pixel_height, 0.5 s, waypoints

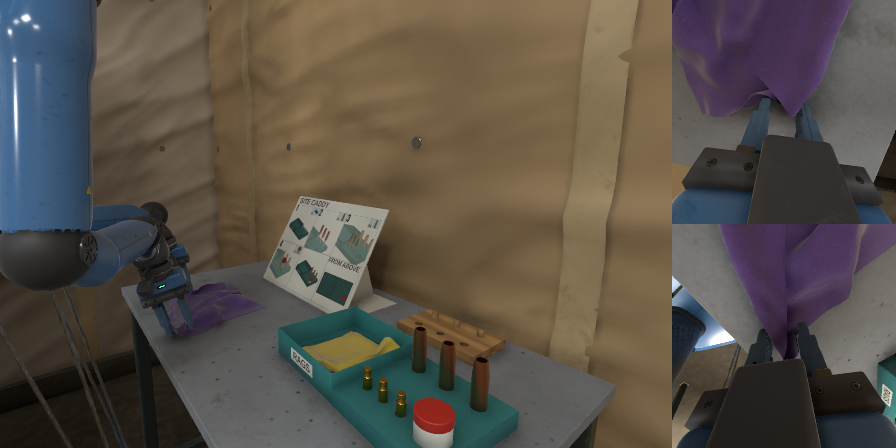R -349 375 781, 24 97 9, 90 -26 35, 35. L -441 375 1018, 24 97 9, -90 26 -35, 35. Base. Camera 399, 0 18 98, 100 0 0

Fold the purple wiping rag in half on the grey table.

R181313050500500500510 L183279050500500500513 B500500500
